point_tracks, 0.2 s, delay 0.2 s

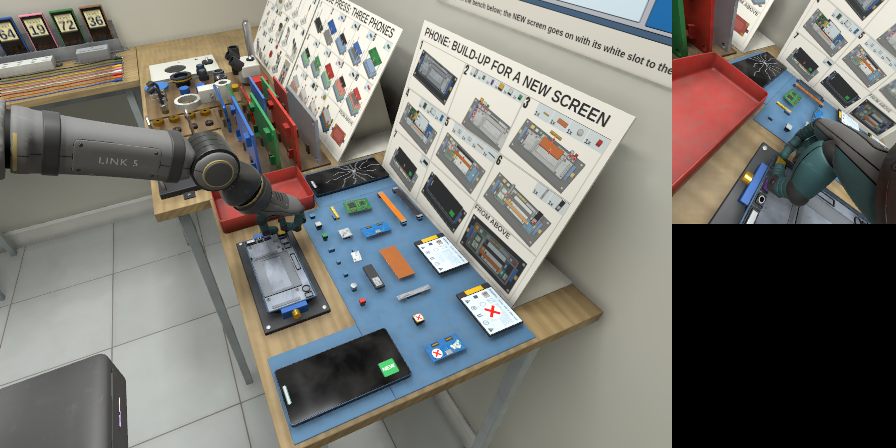R -96 16 718, -13 66 74, 94 -14 30, 3, tips 14 27 91, 15 48 92, 6 37 58. Base. Camera 508, -5 -75 -66
0: (283.7, 182.2, 0.630)
1: (274.7, 232.9, 0.715)
2: (287.4, 231.0, 0.722)
3: (0.014, 0.027, 0.091)
4: (0.015, 0.048, 0.092)
5: (0.006, 0.037, 0.058)
base: (0.000, 0.000, 0.000)

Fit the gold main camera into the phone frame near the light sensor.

0: (285.4, 183.0, 0.629)
1: (277.0, 233.5, 0.715)
2: (288.0, 231.8, 0.721)
3: (0.015, 0.029, 0.090)
4: (0.015, 0.046, 0.091)
